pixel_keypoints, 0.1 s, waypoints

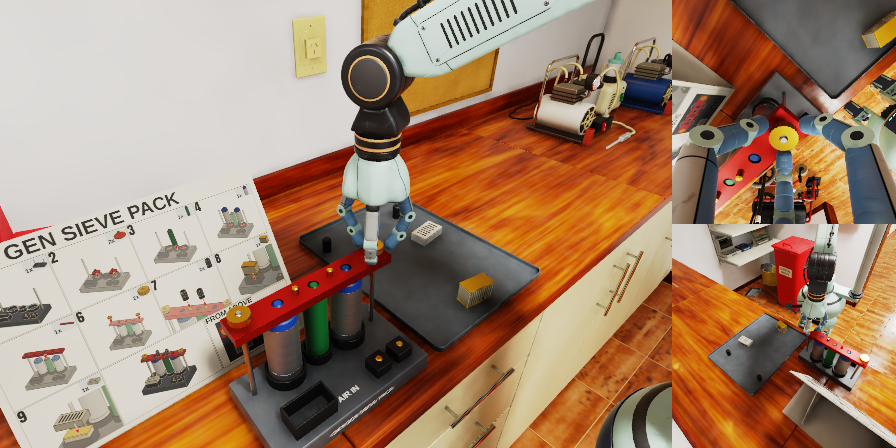R 56 31 630, 2 83 55, 77 34 -54, 36, tips 0 -26 147, 23 13 147, -23 13 146. Base. Camera 570, -2 -83 -55

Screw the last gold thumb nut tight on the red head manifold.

R539422500522520497551538503t500501500i499499500m501500500 B500500500
